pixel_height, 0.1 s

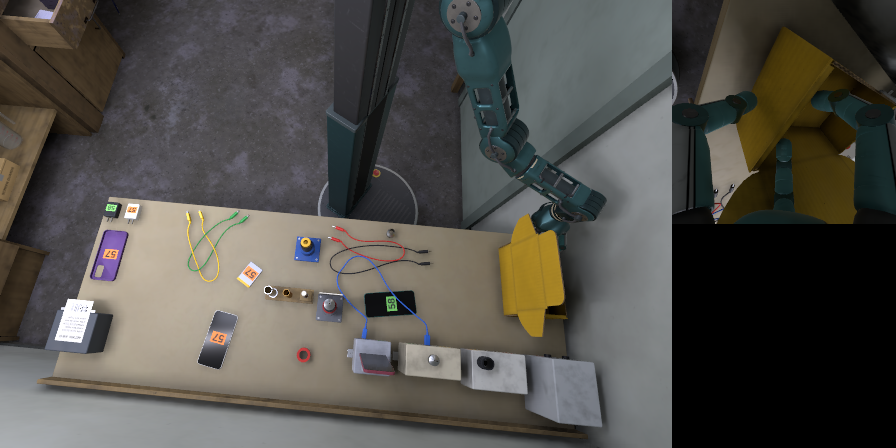R 628 1002 239, -3 87 -49, -6 -49 -87, 62, tips 0 -39 152, 34 20 153, -34 20 152. Base. Camera 1072, 1 95 30, 100 -1 0

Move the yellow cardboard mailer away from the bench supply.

R533246070500500500491t500505500i495497500m504498500 B500500500
